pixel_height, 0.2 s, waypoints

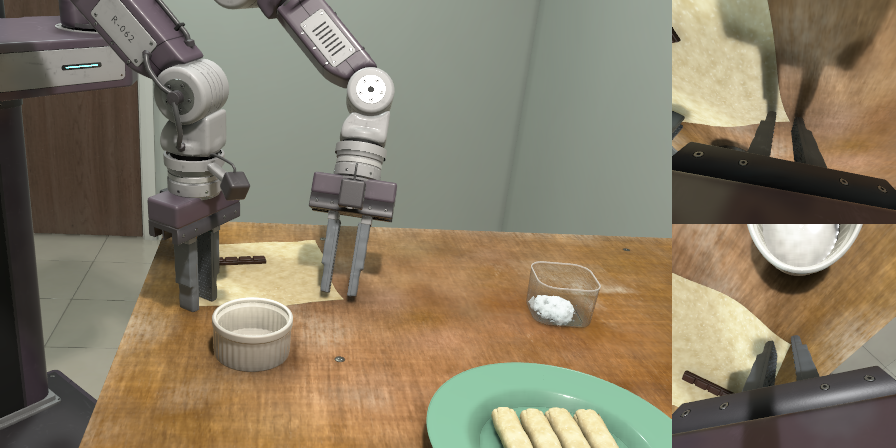R -145 430 801, 2 100 3, -53 3 -85, 23. L 34 426 844, -10 88 -46, 99 3 -15, 24. Camera 442, 3 37 93, 100 -7 0

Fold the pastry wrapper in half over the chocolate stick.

R198296010500500500501 L338286015
